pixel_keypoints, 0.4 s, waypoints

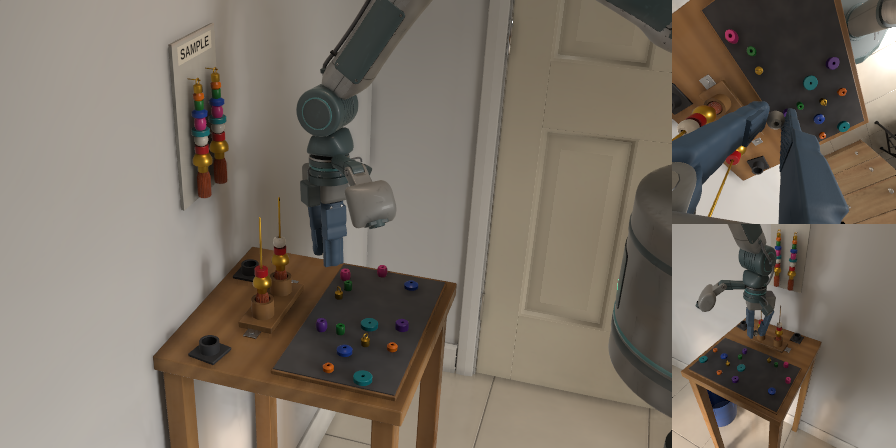R -7 53 1397, 2 93 38, 44 33 -84, 20. Base. Camera 1609, 1 -89 -45

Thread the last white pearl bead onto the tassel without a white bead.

R461385476460487476465499476 B500500500
